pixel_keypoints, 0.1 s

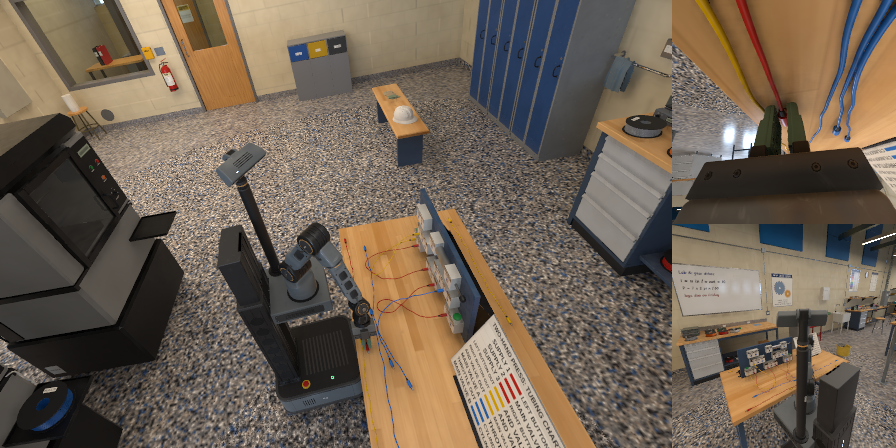R 129 504 1406, 19 94 29, 98 -19 -1, 12. Base. Camera 1327, -15 -74 -65

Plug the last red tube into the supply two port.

R525633488527670488532669489 B500500500
